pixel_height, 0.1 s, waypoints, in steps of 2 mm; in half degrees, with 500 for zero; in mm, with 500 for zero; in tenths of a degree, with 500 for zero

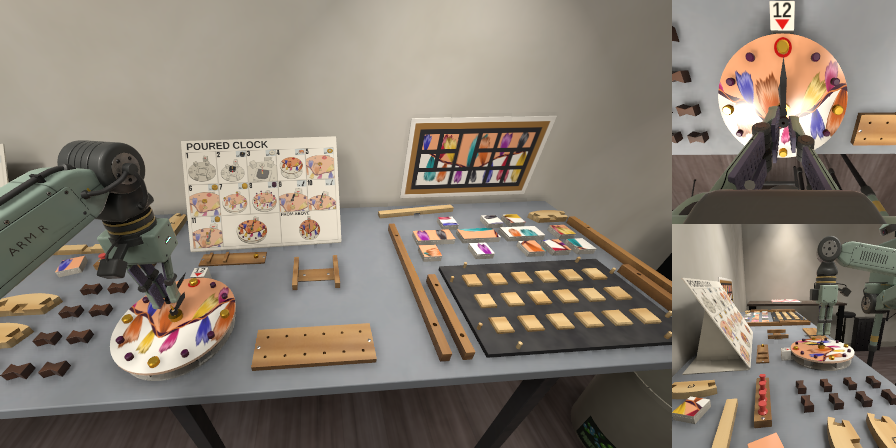R -313 389 353, 0 100 0, 100 0 6, 11. Base. Camera 1362, 0 55 83, 100 0 0

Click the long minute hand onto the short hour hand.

R166294484500500500489 B500499500
